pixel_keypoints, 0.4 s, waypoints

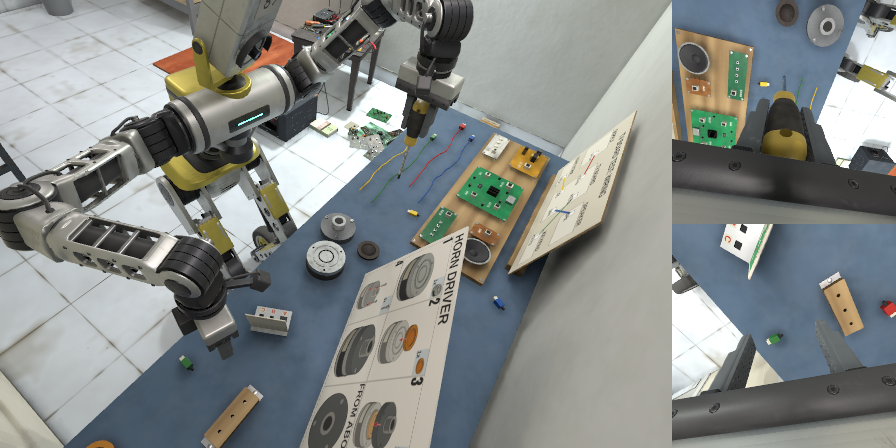R -202 186 633, -9 63 77, 57 67 -48, 66. L 162 -200 767, -10 64 77, -80 -51 31, 32. Base. Camera 1538, 10 -63 -77

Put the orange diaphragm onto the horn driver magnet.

R290687384308694406324768397 L595271500570347497586359503 B500500500
